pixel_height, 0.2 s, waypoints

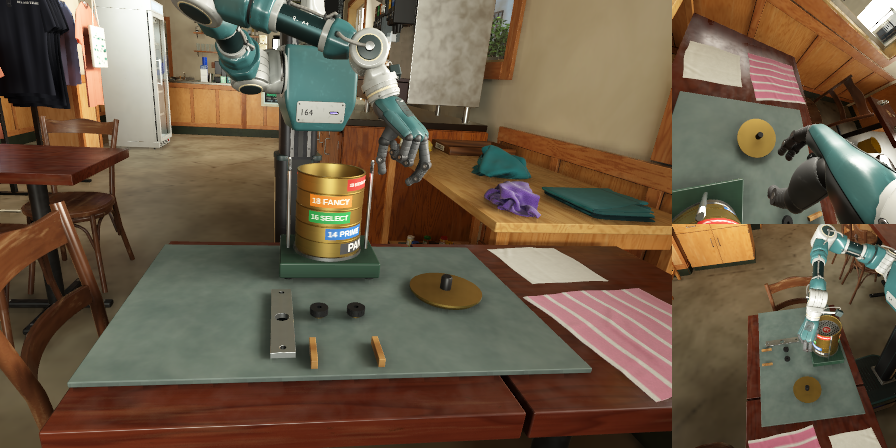R 126 166 801, -14 99 8, 87 16 -47, 44, tips 15 17 124, 23 76 125, 6 76 125, -10 40 66, -21 39 60. Base. Camera 412, 2 33 95, 100 -6 0

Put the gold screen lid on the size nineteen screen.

R411192209497481496498t500500500i500498500m500499500r500500500l500500500 B500500500
